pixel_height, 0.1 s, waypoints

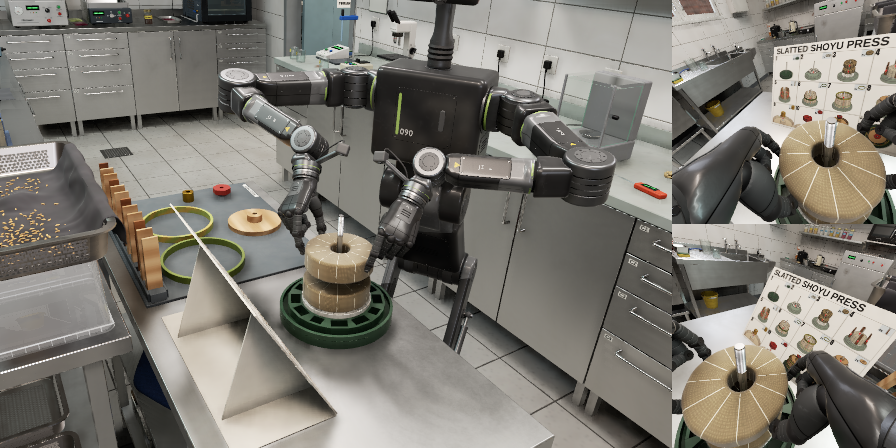R -20 577 1063, 35 91 -23, -56 1 -83, 38, tips 10 13 124, 12 86 125, 6 45 62, -10 43 56, -22 42 51. L 100 578 1010, -40 91 9, 23 0 97, 37, tips 9 -13 124, 12 -85 125, 6 -46 62, -10 -42 56, -22 -42 51. Base. Camera 741, 2 45 89, 100 -5 0

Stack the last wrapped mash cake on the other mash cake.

R316249144499499500484t506509500i504487500m500499501r500500500l501499501 L367263144500502501484t506491500i504514499m500500500r500501501l500500500 B500500501
